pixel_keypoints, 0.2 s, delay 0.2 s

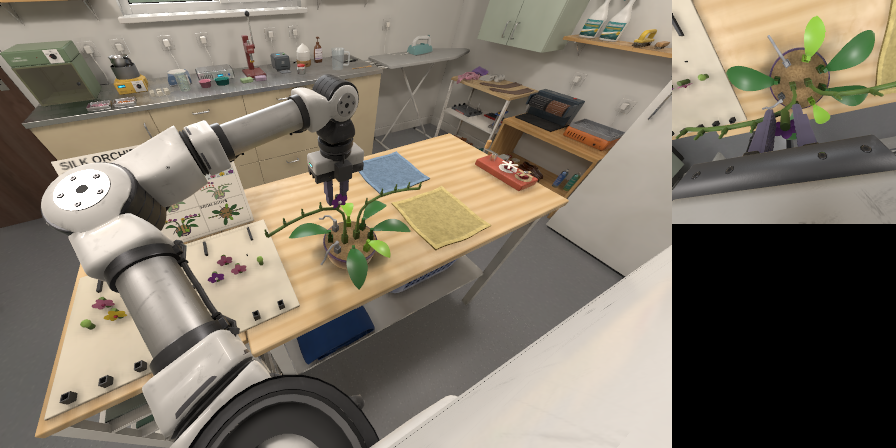R 1 -64 593, 1 69 72, 90 -33 30, 25. Base. Camera 606, 0 -70 -72

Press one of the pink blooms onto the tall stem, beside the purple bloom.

R487363431 B500500500
